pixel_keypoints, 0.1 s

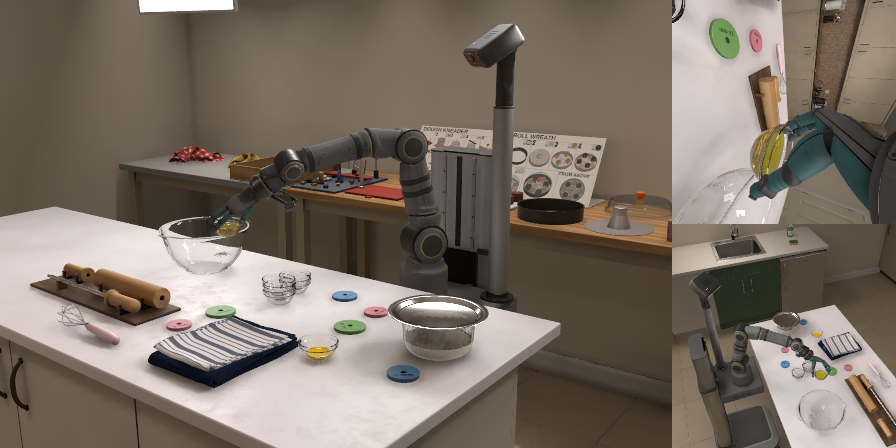R -272 0 1887, -49 61 63, -68 18 -71, 75, tips 15 -9 104, 19 81 106, 3 78 105. Base. Camera 614, -2 -97 -24

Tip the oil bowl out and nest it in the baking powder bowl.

R403446527401487524374494534t499509502i500500500m500490499 B500500500
